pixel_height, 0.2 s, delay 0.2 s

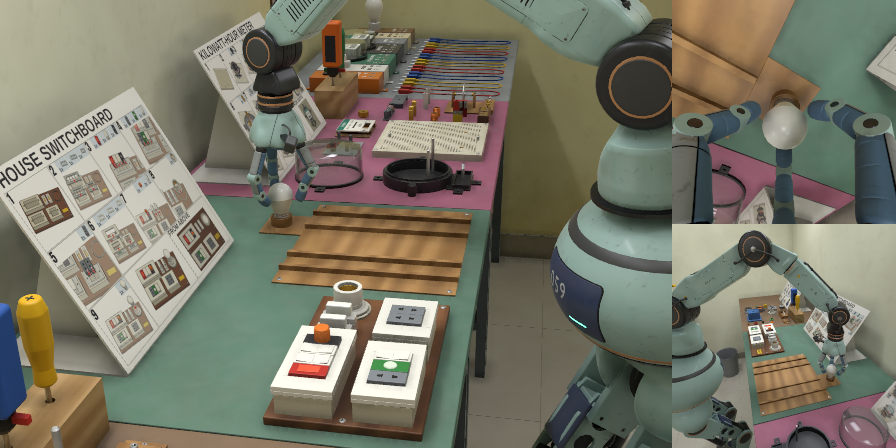R -112 552 1448, 0 100 1, -98 0 22, 52, tips 0 -34 147, 30 17 146, -29 17 147. Base. Camera 611, -1 39 92, 100 3 0

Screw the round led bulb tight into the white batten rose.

R280191060500500500474t500509500i491495500m508496500 B500500500
